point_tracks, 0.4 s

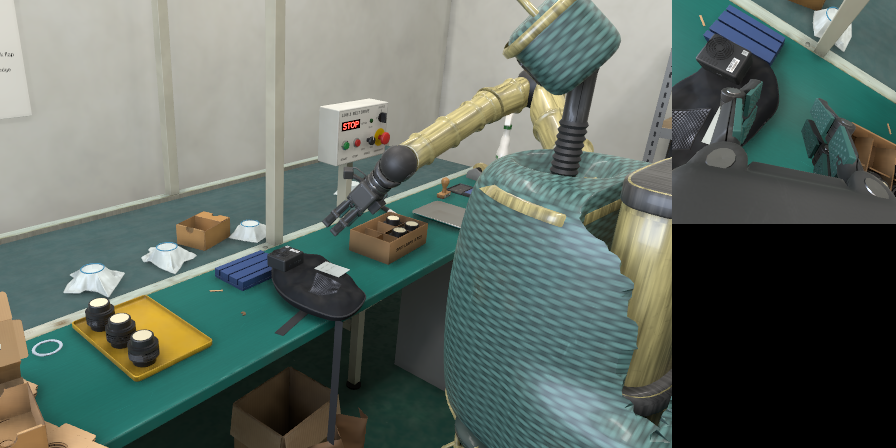R 9 -9 1455, -60 58 56, 46 -32 83, 62. Base. Camera 1462, 4 -92 -38
0: (367.8, 191.3, 1.388)
1: (331.0, 224.7, 1.421)
2: (345.5, 214.6, 1.489)
base: (0.000, 0.000, 0.000)

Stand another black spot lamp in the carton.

0: (342.2, 198.9, 1.328)
1: (304.2, 235.0, 1.353)
2: (317.9, 223.4, 1.424)
